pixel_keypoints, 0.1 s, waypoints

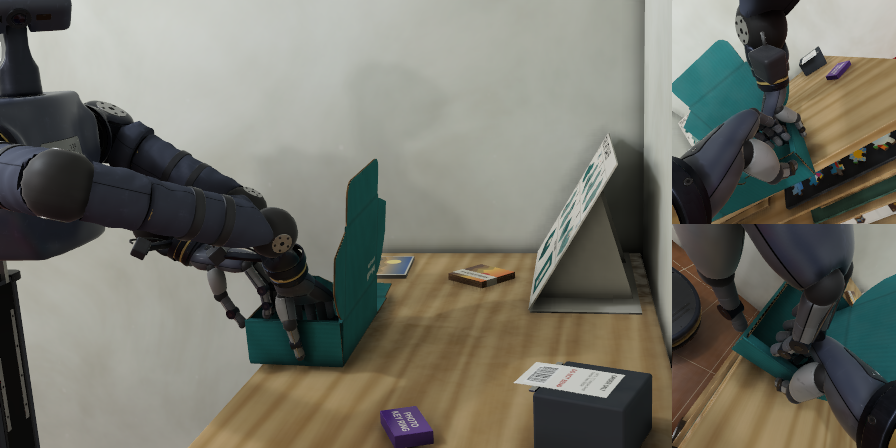R -55 199 1412, 10 99 5, 29 -8 95, 8, tips 13 35 123, 22 58 125, 4 58 123, -13 58 120, -28 58 109. L -131 144 1427, 40 91 7, -87 36 33, 32, tips 15 -23 125, 22 -71 126, 4 -70 126, -12 -71 121, -27 -72 109. Base. Camera 510, -6 -98 -21

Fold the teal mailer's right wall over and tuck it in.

R458575499462691498469684502t501499500i500502500m499501500r500503500l500502500 L394550501409659504434647505t500500500i500505500m500500499r500500500l500500500 B500500500
